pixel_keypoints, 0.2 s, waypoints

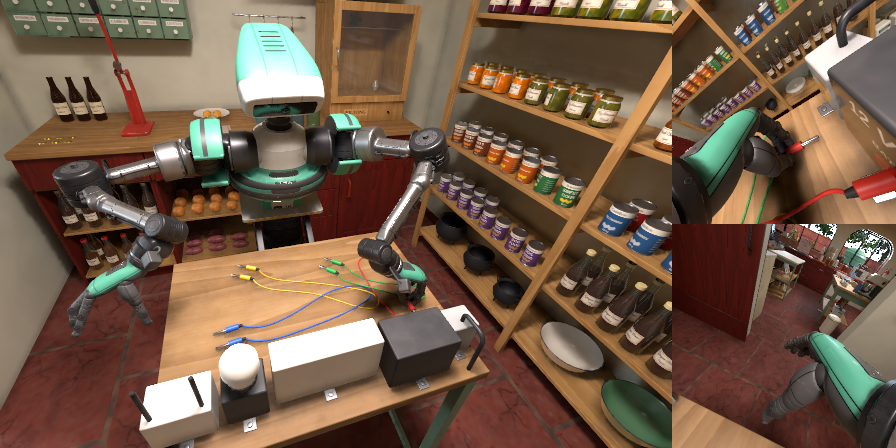R -451 204 628, -9 96 26, -91 3 -41, 96, tips 15 -12 123, 21 106 124, 4 106 125, -13 107 122, -28 104 102. L 198 206 836, 4 83 56, -93 23 -28, 7, tips 15 -34 125, 24 -56 126, 6 -55 125, -10 -40 63, -21 -40 57. Base. Camera 658, 5 -81 -58

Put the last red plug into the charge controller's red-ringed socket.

R272567500t500500500 L578554488570606491576603488t501484495i498509497m499507496r500500498l501500499
